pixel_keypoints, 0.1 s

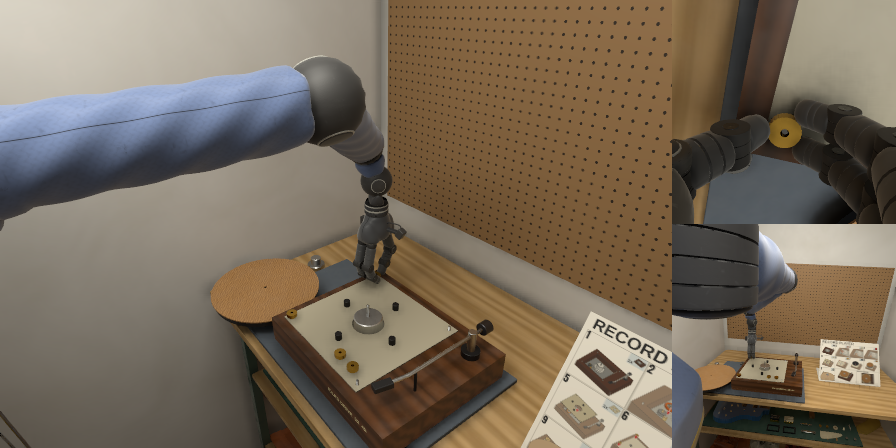R 109 128 1215, 4 88 47, -70 36 -62, 17, tips 0 -22 177, 15 17 178, -15 18 178. Base. Camera 796, -5 -88 -47

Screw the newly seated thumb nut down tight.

R539511500543566498536573502t500498500i500494500m500499500 B500500500
